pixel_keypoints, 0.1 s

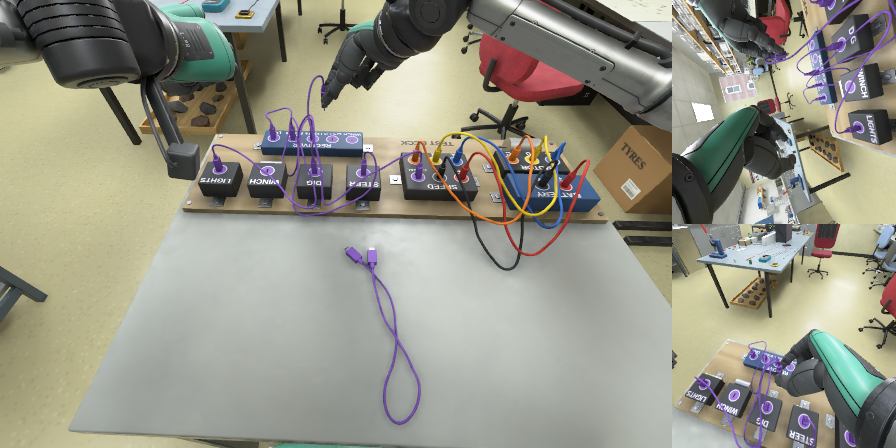R -13 -201 464, -56 52 64, 5 -76 65, 1, tips 14 36 124, 15 60 127, 7 45 63, -10 43 56, -22 41 51. L -192 -187 403, -56 -10 82, -74 50 -45, 13, tips 15 -27 124, 15 -67 125, 6 -44 74, -10 -40 66, -22 -39 60. Base. Head 0 40. Camera 398, 0 -64 -77

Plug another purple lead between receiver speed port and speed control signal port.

R540214637494312620494305611t503517494i503482494m500500500r500500500l500500500 L377242500343297498370285503t500500500i500500500m500500500r500500500l501500499 B500500500 E501500
